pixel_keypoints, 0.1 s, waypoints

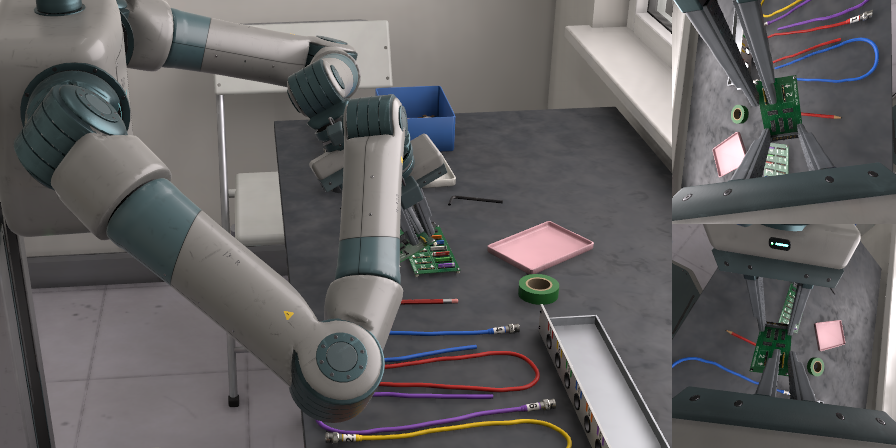R 122 10 1648, 28 54 80, 86 -50 4, 16. L 97 18 1721, 49 85 19, -86 51 -4, 50. Camera 902, -1 -89 -46

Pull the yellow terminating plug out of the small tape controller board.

R562440500571517500591499500 L524416499544530500578502500
